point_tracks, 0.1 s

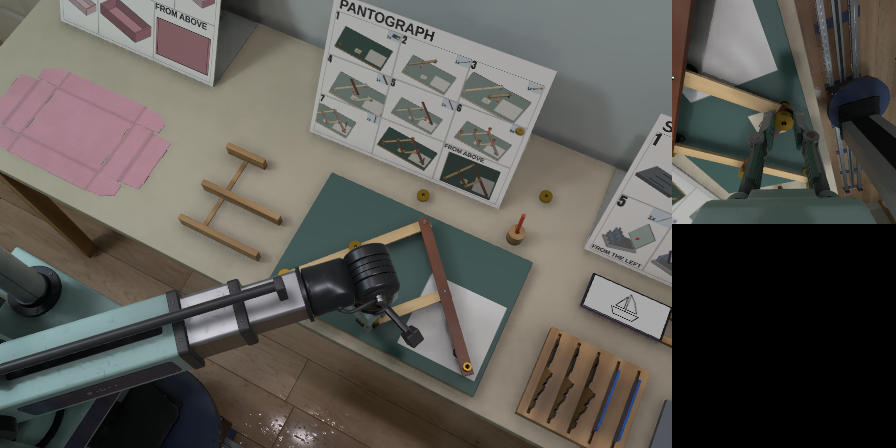R 64 163 1201, 6 40 92, -71 66 -25, 23. Base. Camera 1239, -5 -40 -92
0: (371.0, 294.9, 1.092)
1: (380.0, 307.0, 1.207)
2: (362.9, 324.0, 1.196)
base: (0.000, 0.000, 0.000)

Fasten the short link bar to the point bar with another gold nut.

0: (371.5, 295.2, 1.091)
1: (377.4, 315.0, 1.201)
2: (365.8, 316.0, 1.201)
